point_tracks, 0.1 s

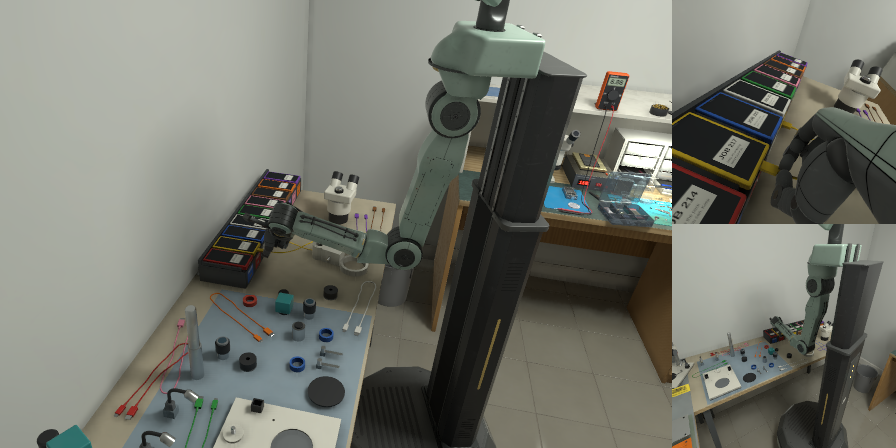R -217 90 1610, -36 76 54, 23 -49 84, 0, tips 23 46 129, 26 64 131, 9 54 76, -13 52 67. Base. Camera 1745, 6 -85 -52
0: (278.2, 222.7, 1.546)
1: (265.8, 253.1, 1.602)
2: (267.9, 249.7, 1.619)
3: (0.023, 0.046, 0.129)
4: (0.026, 0.064, 0.131)
5: (0.009, 0.054, 0.076)
6: (-0.013, 0.052, 0.067)
base: (0.000, 0.000, 0.000)

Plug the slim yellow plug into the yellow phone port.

0: (276.6, 222.2, 1.544)
1: (264.0, 252.5, 1.601)
2: (266.1, 249.1, 1.617)
3: (0.024, 0.057, 0.124)
4: (0.027, 0.053, 0.125)
